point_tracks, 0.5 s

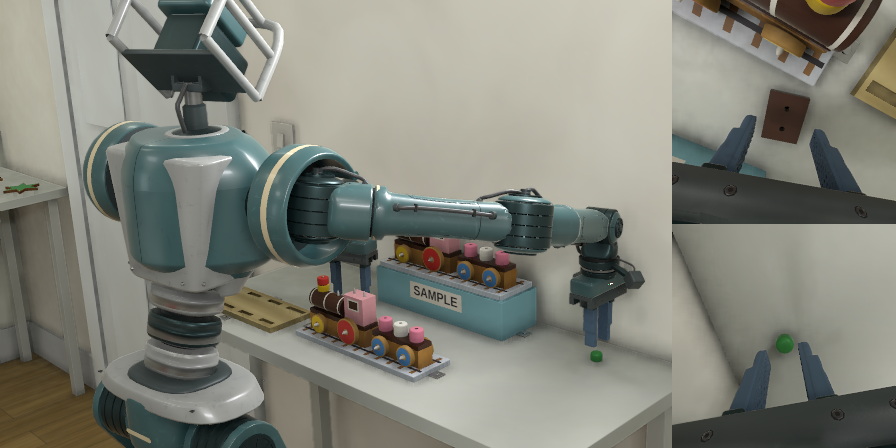R 471 202 1719, 5 96 28, -74 23 -63, 31. L 32 142 1993, 6 96 28, -83 -11 55, 58. Base. Camera 762, -6 -96 -29
0: (597.9, 272.4, 1.685)
1: (604.3, 331.0, 1.735)
2: (588.3, 339.5, 1.703)
10: (347.4, 236.1, 1.959)
11: (335.1, 288.3, 2.014)
12: (366.3, 293.7, 1.971)
base: (0.000, 0.000, 0.000)

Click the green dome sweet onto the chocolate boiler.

0: (598.0, 272.3, 1.685)
1: (604.4, 330.9, 1.735)
2: (588.4, 339.4, 1.703)
10: (347.7, 240.2, 1.961)
11: (335.1, 291.9, 2.016)
12: (366.4, 297.7, 1.974)
